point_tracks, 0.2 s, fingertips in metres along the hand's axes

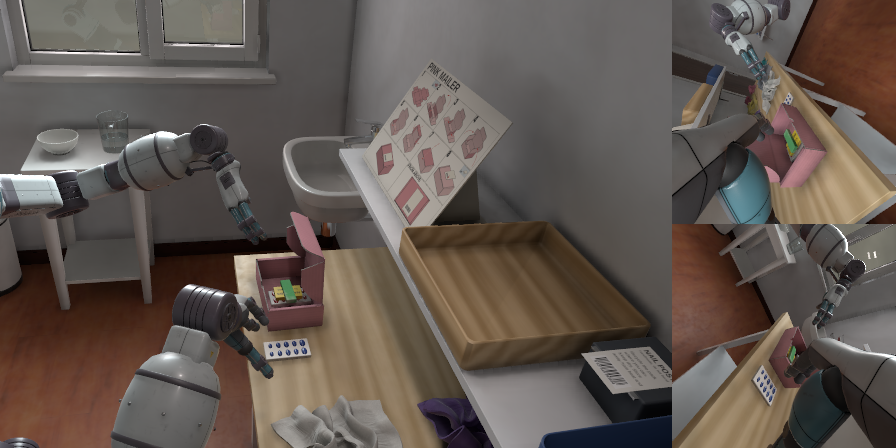R -152 244 1177, 49 66 57, -25 -52 82, 119, tips 21 -14 152, 29 125 155, 6 126 155. L -218 -4 1583, 48 66 57, -26 -51 82, 119, tips 21 44 130, 30 -160 131, 6 -160 132. Base. Camera 1746, 8 -85 -51
0: (224.3, 309.0, 1.109)
1: (264.8, 368.4, 1.120)
2: (255.0, 321.1, 1.234)
3 thumb: (0.021, -0.014, 0.152)
4 index: (0.029, 0.125, 0.155)
5 middle: (0.006, 0.126, 0.155)
10: (228.8, 190.8, 1.514)
11: (251.0, 208.9, 1.640)
12: (258.5, 235.2, 1.526)
13 thumb: (0.021, 0.044, 0.130)
14 index: (0.030, -0.160, 0.131)
15 middle: (0.006, -0.160, 0.132)
base: (0.000, 0.000, 0.000)

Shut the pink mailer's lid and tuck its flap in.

0: (224.6, 307.7, 1.110)
1: (264.6, 367.3, 1.121)
2: (255.5, 319.9, 1.235)
4 index: (0.030, 0.128, 0.154)
5 middle: (0.006, 0.128, 0.155)
10: (229.0, 190.6, 1.515)
11: (250.8, 208.9, 1.640)
12: (258.7, 234.9, 1.527)
13 thumb: (0.021, 0.043, 0.131)
14 index: (0.030, -0.159, 0.132)
15 middle: (0.006, -0.159, 0.133)
